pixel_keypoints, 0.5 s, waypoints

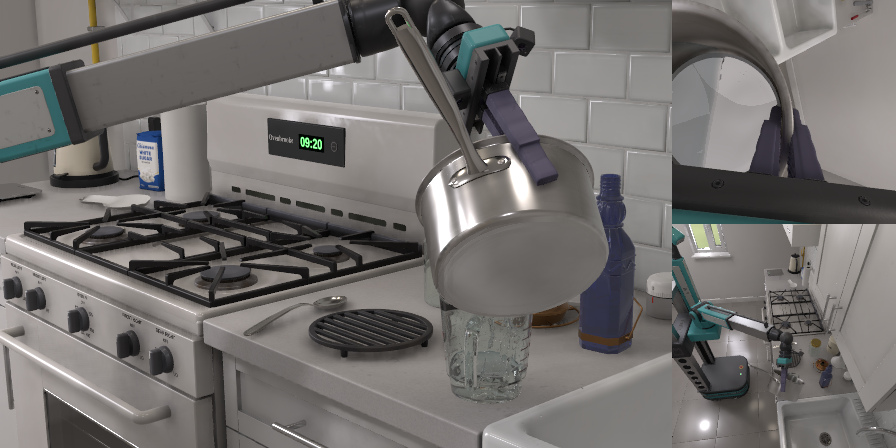R 214 -49 1118, 37 77 -51, 6 -57 -82, 8. Camera 497, -2 -98 -22

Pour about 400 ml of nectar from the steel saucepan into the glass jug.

R648299503696428500700410506
